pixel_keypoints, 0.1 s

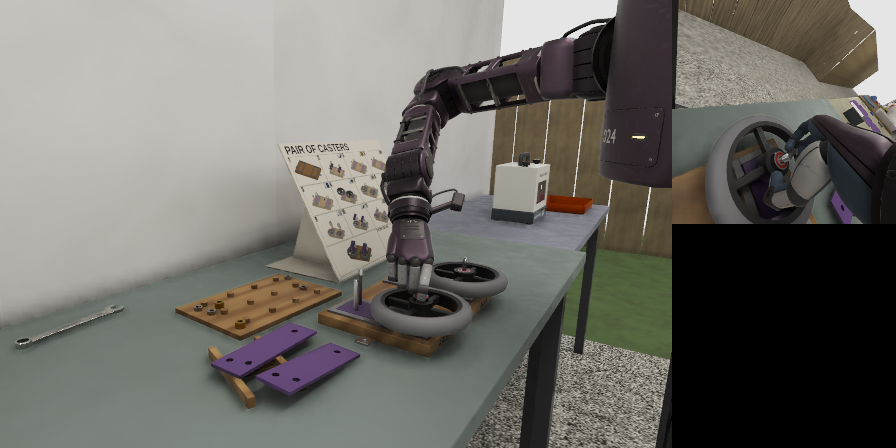R 120 110 675, 1 98 21, -10 21 -97, 19, tips 14 17 91, 14 60 91, 5 37 54, -9 36 48, -18 35 44. Base. Camera 307, 1 -98 -21

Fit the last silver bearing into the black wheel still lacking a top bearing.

R583488499580602496582615502t500502500i500499500m500500504r500500502l500499502 B500500500
